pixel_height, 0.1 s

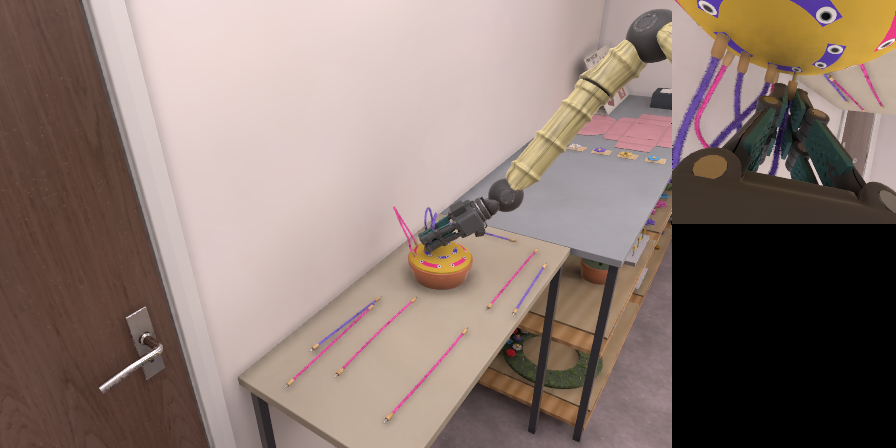R 197 718 1195, -85 52 -1, 1 0 -100, 6. Base. Camera 847, -4 48 88, 100 8 0

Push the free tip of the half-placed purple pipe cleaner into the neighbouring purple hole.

R428242124500500500494 B500500500
